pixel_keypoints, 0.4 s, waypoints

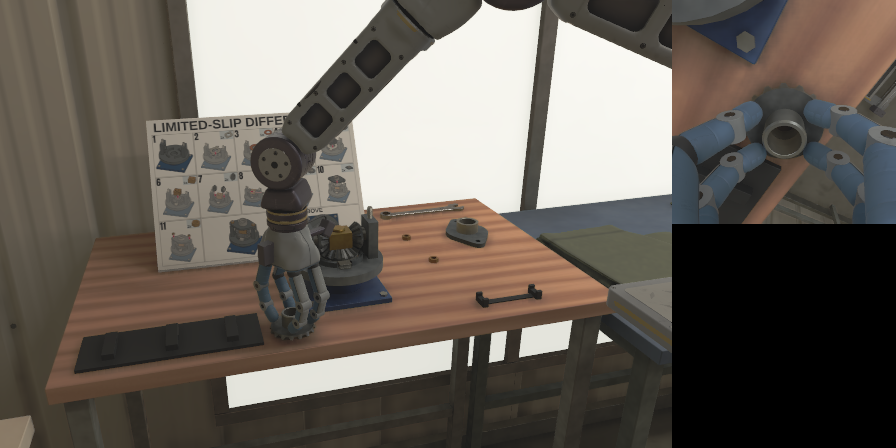R -69 140 905, 1 93 37, 72 25 -65, 30, tips 18 -23 147, 18 23 147, -18 23 146, -18 -23 147. Base. Camera 496, -2 -93 -37

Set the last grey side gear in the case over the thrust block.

R452527500447625496464639503t500505500i500495500m500495500r500506500 B500500500
